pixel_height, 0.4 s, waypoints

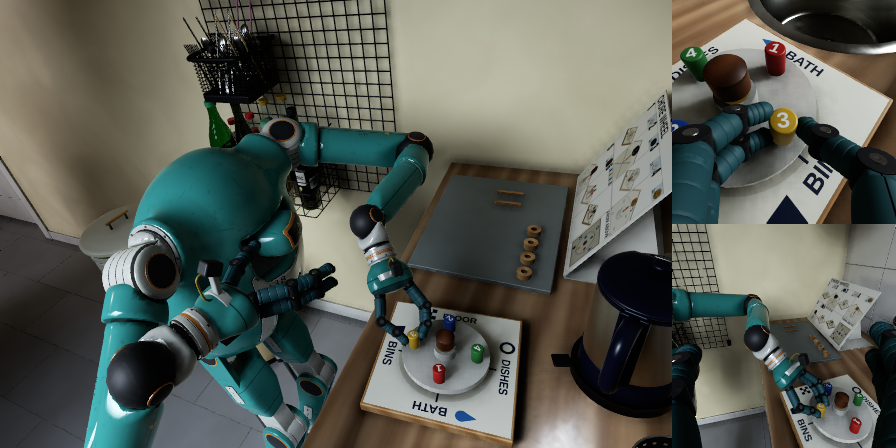R -136 424 499, 62 7 78, 78 -4 -62, 126, tips 0 -75 146, 12 74 147, -12 74 147. L 36 703 579, 25 61 -75, -96 3 -29, 16, tips 0 17 145, 12 -16 147, -12 -16 147. Base. Camera 777, -9 59 80, 99 15 0

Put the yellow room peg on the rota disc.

R286261353 L411336067500500500485t500492497i500506498m500506498 B500500500
